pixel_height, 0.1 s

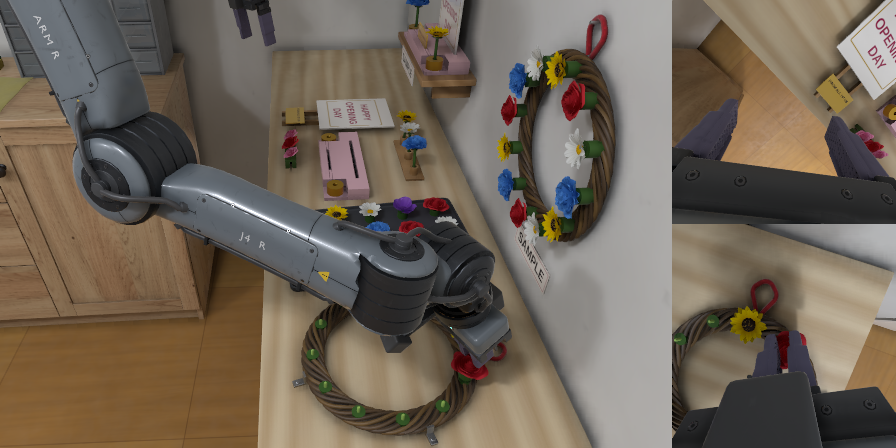R 186 571 453, 32 92 21, 54 0 -84, 13. L -188 468 1316, 15 99 -1, 64 -11 -76, 94. Base. Camera 644, 0 62 78, 100 0 0

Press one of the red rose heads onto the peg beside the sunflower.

R473353065500500500499 L256035176 B500500500
